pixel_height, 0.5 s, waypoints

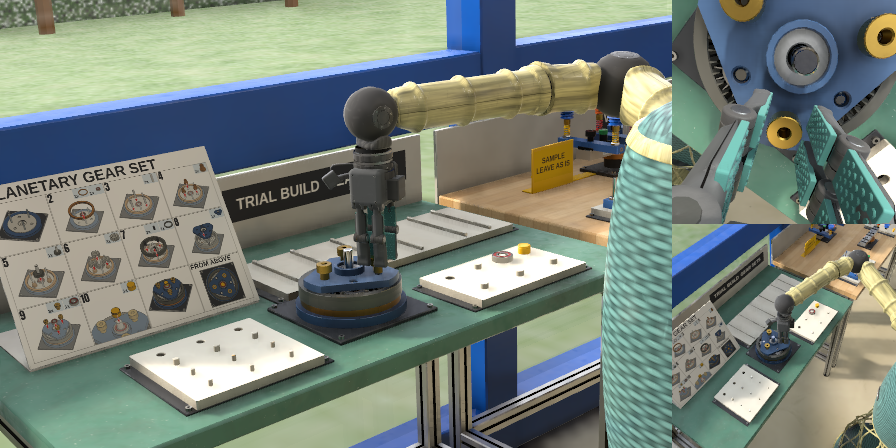R 40 503 1543, 0 100 0, 43 0 90, 31. Camera 615, -2 28 96, 100 6 0

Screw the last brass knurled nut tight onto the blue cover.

R376250113500446501500
